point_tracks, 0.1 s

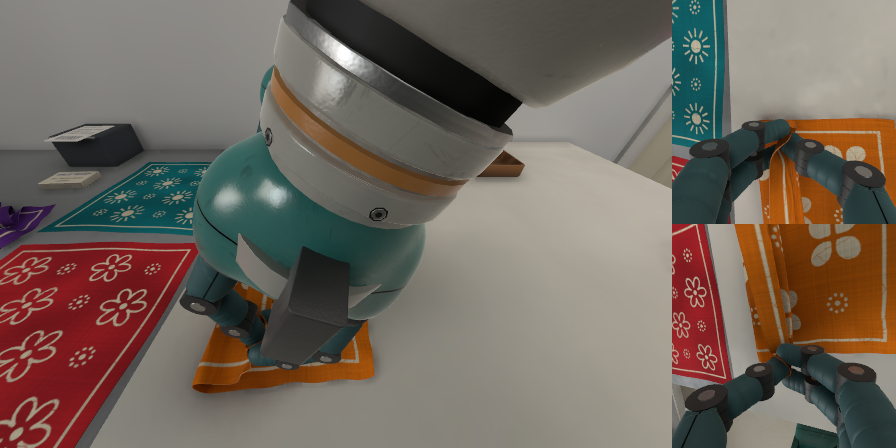R -54 76 170, -41 65 64, 91 35 22, 0, tips 0 -4 144, 12 3 145, -12 5 145. L -82 -89 383, -30 61 73, 95 27 16, 0, tips 0 5 144, 12 -4 145, -12 -5 146. Base. Head 0 38. Camera 1035, 0 -79 -61
0: (321.4, 217.8, 0.094)
1: (245.0, 327.1, 0.168)
2: (272.7, 334.0, 0.173)
3: (0.000, -0.004, 0.144)
4: (0.012, 0.003, 0.145)
5: (-0.012, 0.005, 0.145)
10: (297.9, 90.8, 0.295)
11: (289.9, 169.2, 0.384)
12: (277.6, 165.3, 0.381)
13: (0.000, 0.005, 0.144)
14: (0.012, -0.004, 0.145)
15: (-0.012, -0.005, 0.146)
base: (0.000, 0.000, 0.000)
head: (0.002, 0.662)

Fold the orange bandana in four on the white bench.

0: (370.9, 242.5, 0.104)
1: (271.4, 335.2, 0.176)
2: (296.8, 342.2, 0.181)
3: (0.000, 0.005, 0.139)
4: (0.012, -0.004, 0.141)
5: (-0.012, -0.003, 0.141)
10: (316.8, 104.1, 0.304)
11: (300.5, 176.0, 0.394)
12: (288.7, 171.6, 0.390)
13: (0.000, -0.004, 0.139)
14: (0.012, 0.003, 0.142)
15: (-0.012, 0.003, 0.142)
